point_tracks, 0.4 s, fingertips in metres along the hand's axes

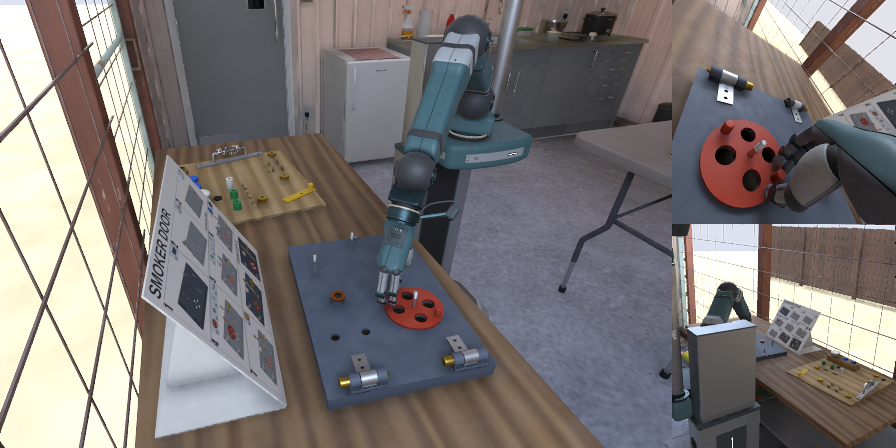R 110 133 795, -1 85 53, -45 47 -76, 25, tips 15 26 125, 24 65 126, 6 66 125. Base. Camera 581, 1 -85 -53
0: (397.2, 240.7, 0.731)
1: (395.4, 284.7, 0.812)
2: (387.4, 298.5, 0.778)
3 thumb: (0.015, 0.026, 0.125)
4 index: (0.024, 0.065, 0.126)
5 middle: (0.006, 0.066, 0.125)
base: (0.000, 0.000, 0.000)

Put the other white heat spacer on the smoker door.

0: (398.5, 229.2, 0.717)
1: (396.3, 275.4, 0.798)
2: (388.6, 288.3, 0.765)
3 thumb: (0.015, 0.028, 0.125)
4 index: (0.023, 0.066, 0.125)
